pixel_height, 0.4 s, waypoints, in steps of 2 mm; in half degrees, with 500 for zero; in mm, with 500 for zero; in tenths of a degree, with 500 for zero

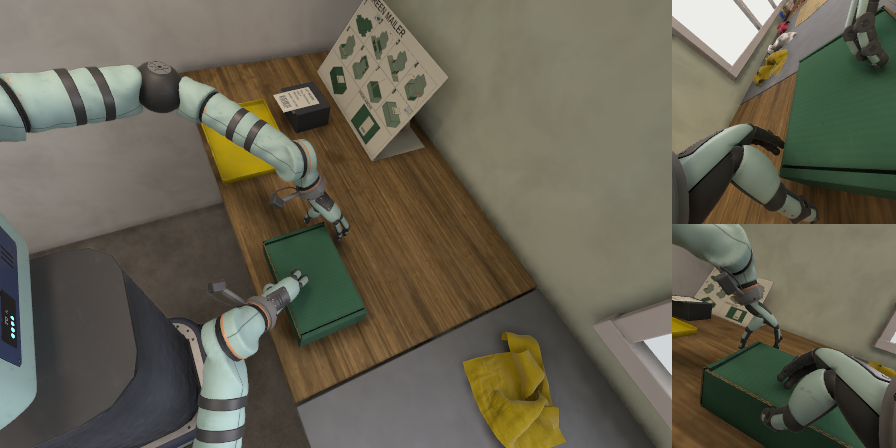R -12 696 272, -4 83 55, 89 -22 40, 37, tips 13 14 104, 18 64 105, 3 64 105. L 71 719 418, -3 100 1, -92 -4 39, 75, tips 13 4 104, 18 -83 105, 3 -83 105. Base. Camera 1557, 12 85 51, 99 -14 0

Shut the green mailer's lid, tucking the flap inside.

R283280428501499502499t500500500i500500500m500499500 L325225419500500500499t500500500i500500500m500500500 B500500500
